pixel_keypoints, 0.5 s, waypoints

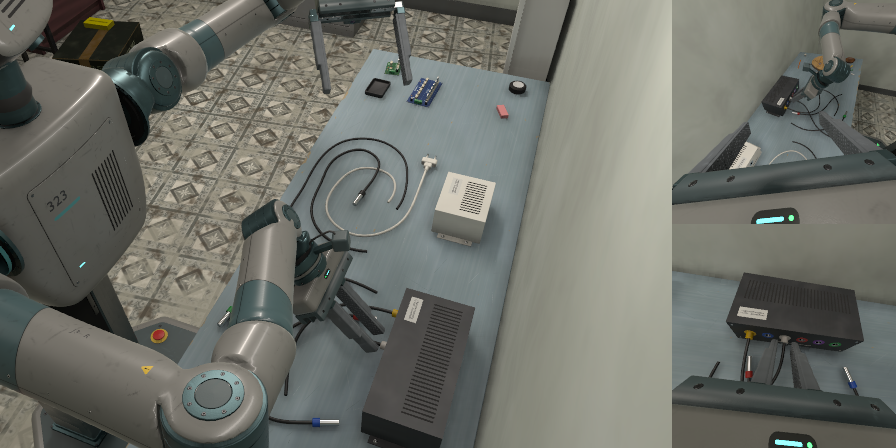R 60 186 964, 60 69 41, -35 68 -64, 25. L 53 -242 985, 15 98 -10, -98 14 -13, 128. Base. Camera 1684, 0 -68 -73

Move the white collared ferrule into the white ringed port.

R461531441522569464499649417 L519185500 B500500500
